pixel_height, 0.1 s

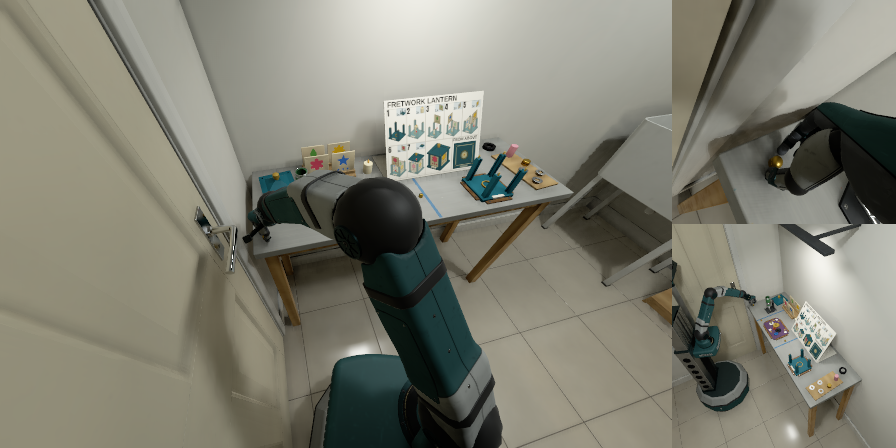R -235 605 476, 0 100 0, -66 0 75, 10, tips 15 29 124, 15 65 125, 6 43 74. Base. Head 8 49. Camera 622, 0 75 66, 100 0 0

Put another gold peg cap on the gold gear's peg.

R263235016500500500490t501511498i501490498m500500497 B500500500
